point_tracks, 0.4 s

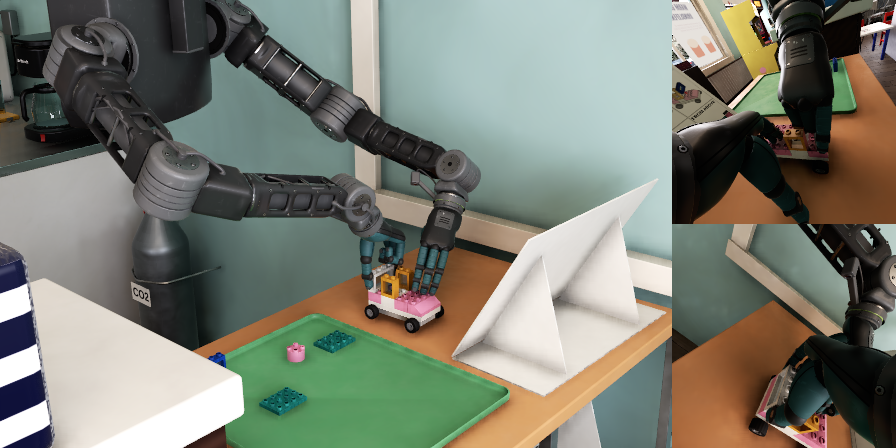R 90 103 1761, 4 94 33, 65 -28 71, 38, tips 16 11 125, 17 83 126, 7 45 63, -10 43 56. L 171 102 1774, -22 91 37, 19 -33 93, 96, tips 15 12 123, 21 -106 124, 4 -107 125, -13 -107 121. Base. Camera 776, -3 -94 -34
0: (378.9, 217.9, 1.720)
1: (371.3, 280.1, 1.740)
2: (389.4, 270.7, 1.781)
3: (0.016, 0.011, 0.125)
4: (0.017, 0.083, 0.126)
5: (0.007, 0.045, 0.063)
6: (-0.010, 0.043, 0.056)
10: (436.3, 219.4, 1.731)
11: (423.5, 263.3, 1.828)
12: (417.8, 285.6, 1.721)
13: (0.015, 0.012, 0.123)
14: (0.021, -0.106, 0.124)
15: (0.004, -0.107, 0.125)
16: (-0.013, -0.107, 0.121)
base: (0.000, 0.000, 0.000)

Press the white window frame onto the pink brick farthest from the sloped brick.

0: (377.5, 217.5, 1.721)
1: (372.2, 278.3, 1.746)
2: (385.6, 271.4, 1.777)
3: (0.016, 0.020, 0.124)
4: (0.017, 0.074, 0.125)
10: (435.4, 220.8, 1.732)
11: (422.4, 264.0, 1.831)
12: (416.6, 286.9, 1.724)
15: (0.004, -0.106, 0.125)
16: (-0.013, -0.107, 0.122)
